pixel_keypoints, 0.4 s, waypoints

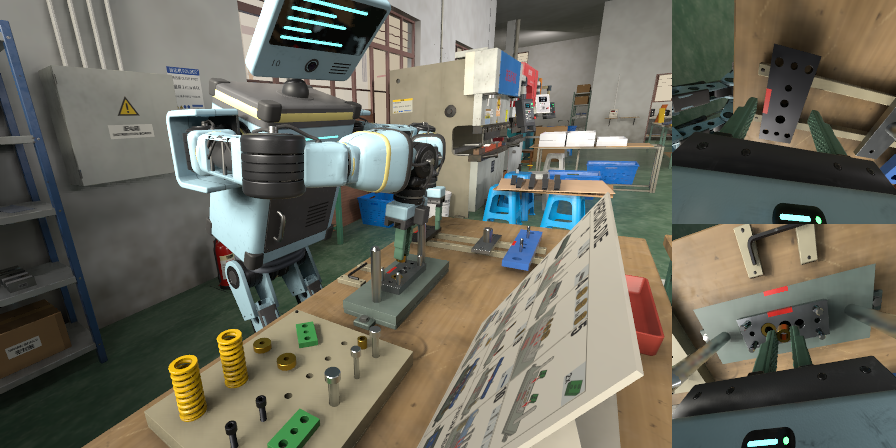R 148 63 759, -4 94 34, 59 -25 77, 18. L 286 -1 1085, 6 96 28, 81 12 -58, 72. Base. Camera 377, -6 -96 -28

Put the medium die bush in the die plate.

R570476507563554516567550498 L588443500
